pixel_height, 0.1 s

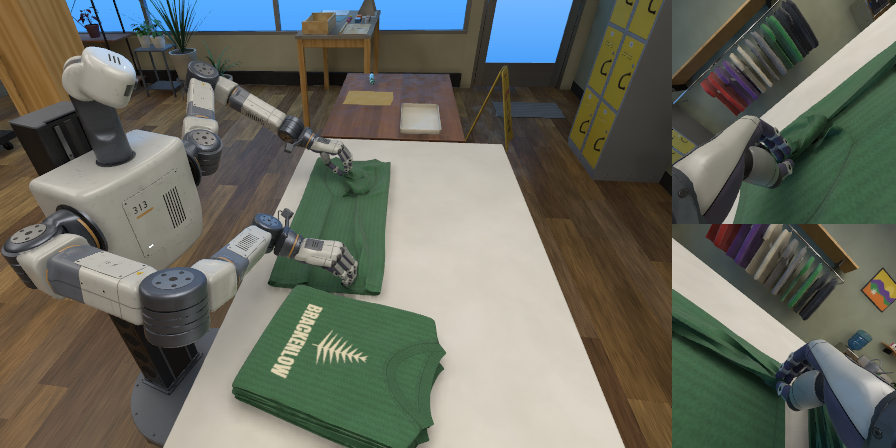R -2 676 691, 45 89 -6, 88 -46 -13, 0, tips 14 43 122, 21 57 125, 4 59 125, -12 59 122, -28 60 109. L -1 666 1177, 42 90 -11, -87 43 24, 5, tips 16 -39 123, 21 -60 125, 4 -60 124, -12 -60 121, -29 -62 109. Base. Camera 711, -2 60 80, 100 3 0

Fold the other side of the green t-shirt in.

R345273038500500503528t502481503i499509501m500507501r500506500l500506500 L342171046501501502521t499513502i500493501m500494501r500495500l500493500 B500500500
